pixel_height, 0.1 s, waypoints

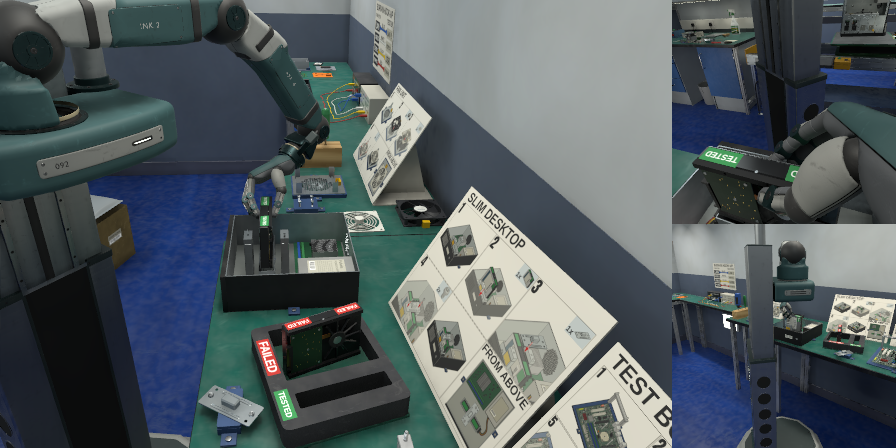R -143 509 1007, 6 72 -69, -100 0 -9, 19, tips 16 28 124, 24 62 126, 7 63 125. Base. Camera 661, 1 47 88, 100 -2 0

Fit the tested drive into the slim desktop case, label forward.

R264216139500500500485t505526491i498486495m499489495 B501500500
